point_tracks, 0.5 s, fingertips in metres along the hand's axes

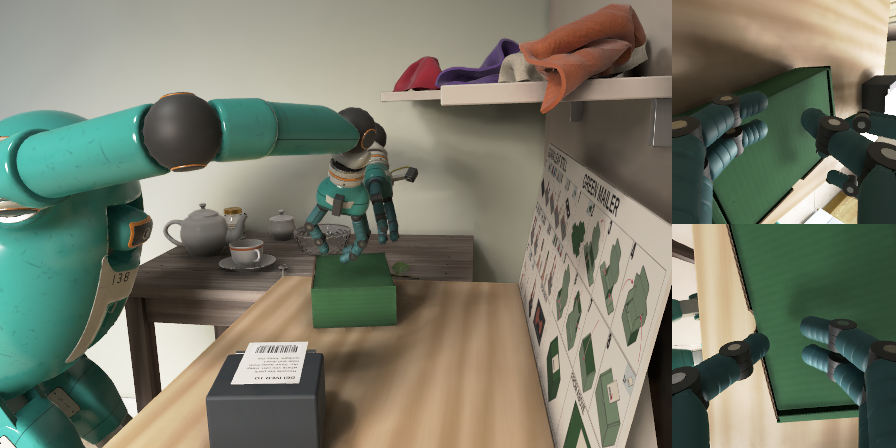R -2 46 1057, -12 82 56, 96 24 -14, 22, tips 0 -19 144, 12 20 146, -12 21 146. L 94 12 1127, 10 83 -55, -28 -51 -81, 24, tips 0 21 146, 12 -20 147, -12 -20 147. Base. Camera 1192, -4 -98 -21
0: (342.7, 191.7, 0.989)
1: (322.6, 245.7, 1.060)
2: (345.4, 251.6, 1.054)
3 thumb: (0.000, -0.019, 0.144)
4 index: (0.012, 0.020, 0.146)
5 middle: (-0.012, 0.021, 0.146)
10: (375.9, 179.8, 1.194)
11: (382.1, 223.6, 1.109)
12: (387.0, 235.1, 1.145)
13 thumb: (0.000, 0.021, 0.146)
14 index: (0.012, -0.020, 0.147)
15 middle: (-0.012, -0.020, 0.147)
base: (0.000, 0.000, 0.000)

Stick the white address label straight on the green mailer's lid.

0: (332.6, 194.2, 0.930)
1: (323.2, 240.3, 1.025)
2: (335.8, 257.3, 0.995)
3 thumb: (0.000, -0.022, 0.146)
4 index: (0.012, 0.021, 0.146)
10: (360.5, 173.4, 1.216)
11: (364.0, 219.9, 1.140)
12: (363.6, 230.2, 1.179)
